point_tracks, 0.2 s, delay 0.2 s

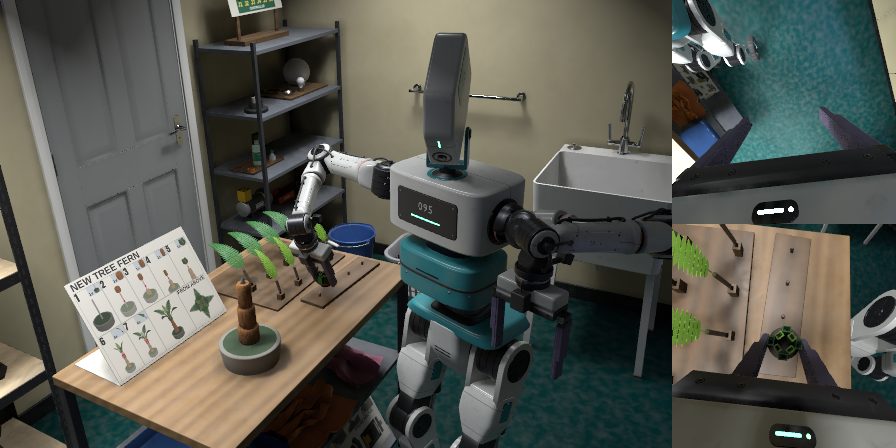R -35 177 2057, 28 68 68, 81 20 -54, 56. L 377 261 1283, 4 91 41, 63 29 -72, 128. Base. Camera 1069, -4 -91 -41
0: (312.3, 254.1, 1.976)
1: (314.3, 275.5, 2.078)
2: (333.6, 281.5, 2.036)
10: (529.6, 302.4, 1.233)
11: (557.4, 371.5, 1.229)
12: (494.5, 338.6, 1.336)
base: (0.000, 0.000, 0.000)

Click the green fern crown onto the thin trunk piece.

0: (306.1, 251.4, 1.944)
1: (309.9, 273.5, 2.043)
2: (326.7, 278.7, 2.007)
10: (529.4, 302.5, 1.233)
11: (557.3, 371.6, 1.229)
12: (494.4, 338.8, 1.336)
